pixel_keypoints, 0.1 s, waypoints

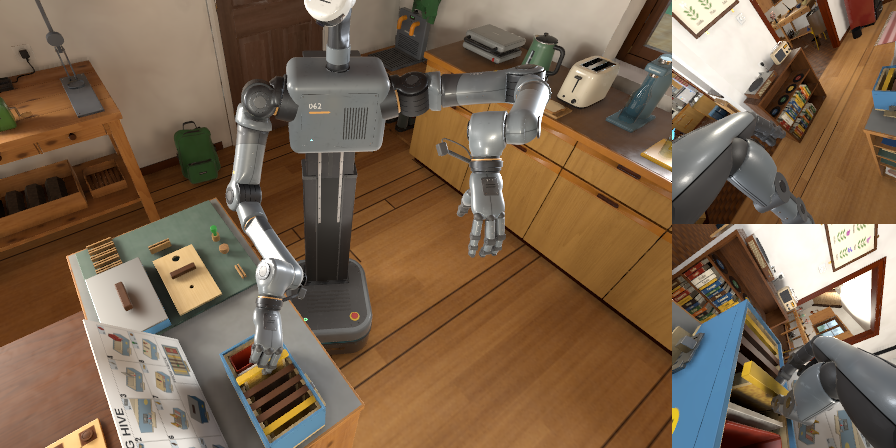R -178 340 959, -37 87 34, 29 45 -84, 3, tips 16 33 124, 25 59 125, 6 45 64, -13 42 57. L 298 15 887, -3 69 73, -9 -73 68, 96, tips 17 13 122, 29 -106 123, 6 -107 125, -18 -107 121. Base. Camera 1088, 3 -69 -73

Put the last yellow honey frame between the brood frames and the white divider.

R440650503425705498426713505t501508498i499492497m500500500r500500500 L648449500
